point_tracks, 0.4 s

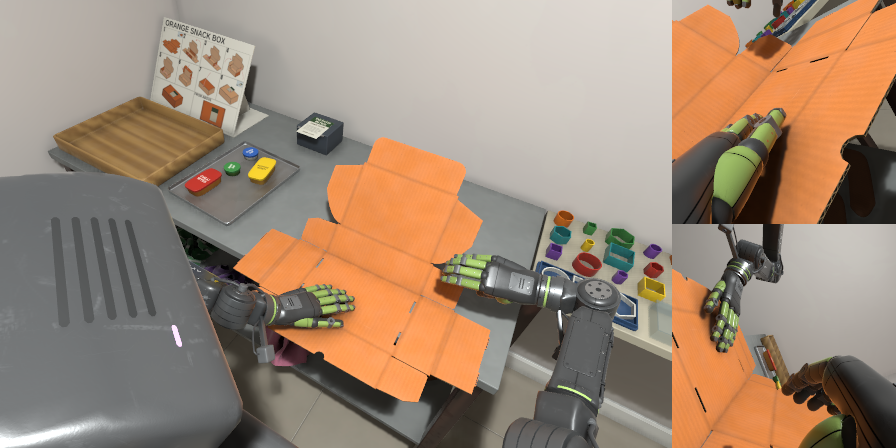R 268 126 782, -43 10 90, -84 -39 -37, 85, tips 15 -3 124, 21 97 126, 4 97 125, -13 97 122, -27 96 107. L -51 235 840, 18 62 76, -88 45 -16, 30, tips 56 -104 74, 27 -144 96, 5 -153 101, -18 -145 98, -40 -123 86. Base. Camera 1564, 6 -71 -70
0: (513.7, 287.0, 0.675)
1: (481.9, 292.1, 0.802)
2: (445.4, 275.1, 0.763)
3: (0.015, -0.003, 0.124)
4: (0.021, 0.097, 0.126)
5: (0.004, 0.097, 0.125)
6: (-0.013, 0.097, 0.122)
7: (-0.027, 0.096, 0.107)
10: (298.2, 303.6, 0.748)
11: (302.1, 333.8, 0.836)
12: (321.9, 322.9, 0.844)
13: (0.056, -0.104, 0.074)
14: (0.027, -0.144, 0.096)
15: (0.005, -0.153, 0.101)
16: (-0.018, -0.145, 0.098)
17: (-0.040, -0.123, 0.086)
base: (0.000, 0.000, 0.000)

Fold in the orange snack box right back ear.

0: (492.9, 281.4, 0.727)
1: (466.4, 286.8, 0.854)
2: (431.5, 270.7, 0.816)
3: (0.015, -0.003, 0.125)
4: (0.021, 0.096, 0.125)
7: (-0.027, 0.098, 0.106)
10: (300.6, 304.4, 0.762)
11: (303.0, 334.9, 0.847)
12: (316.8, 327.7, 0.855)
14: (0.027, -0.143, 0.097)
15: (0.001, -0.132, 0.120)
16: (-0.017, -0.141, 0.101)
17: (-0.040, -0.123, 0.085)
